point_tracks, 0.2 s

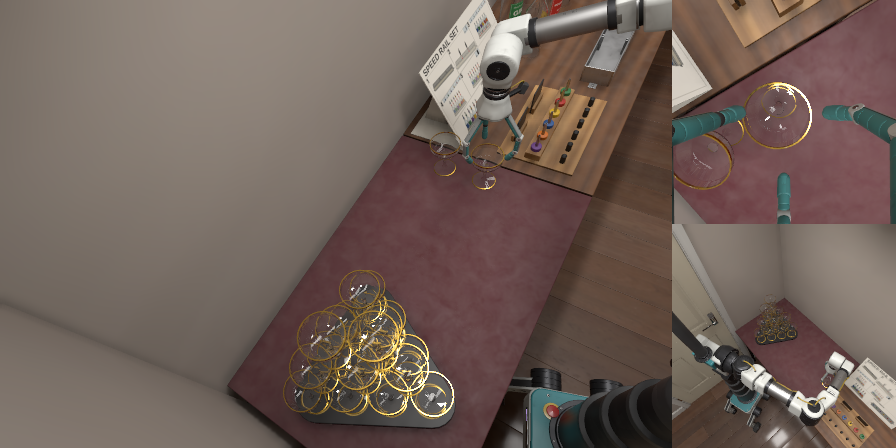R 410 -199 1123, 21 52 83, -5 85 -52, 94, tips 0 -53 200, 46 27 200, -46 27 200. Base. Camera 1069, -20 -51 -83
0: (491.2, 117.3, 1.023)
1: (483.6, 134.0, 1.152)
2: (489.4, 166.1, 1.093)
3: (0.000, -0.053, 0.200)
4: (0.046, 0.027, 0.200)
5: (-0.046, 0.027, 0.200)
base: (0.000, 0.000, 0.000)

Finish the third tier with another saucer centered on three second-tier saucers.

0: (492.9, 115.5, 1.033)
1: (485.1, 131.8, 1.163)
2: (490.5, 163.8, 1.104)
5: (-0.047, 0.027, 0.200)
